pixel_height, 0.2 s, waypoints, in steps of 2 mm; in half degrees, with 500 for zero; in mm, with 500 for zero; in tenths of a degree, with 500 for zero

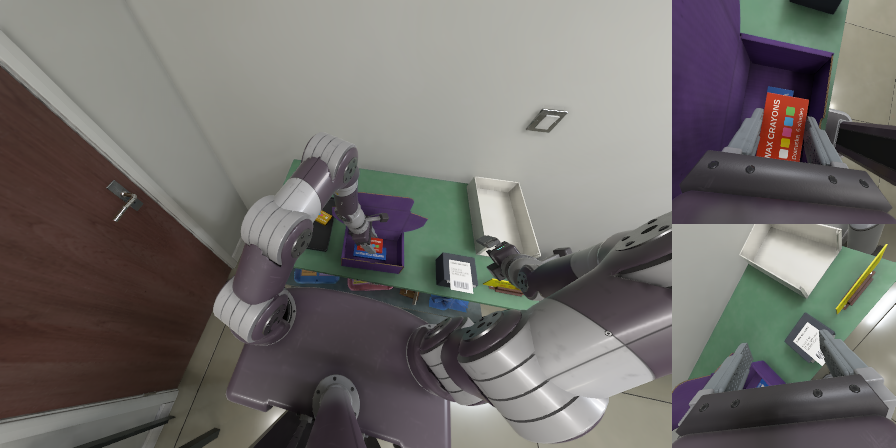R 442 581 252, 26 77 58, 57 36 -74, 94. L 135 760 378, 45 89 -8, -16 -1 -99, 57. Base. Camera 1709, 0 85 52, 100 0 0

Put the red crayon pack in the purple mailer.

R493254564500500500500 L372246455500499499497 B500500500
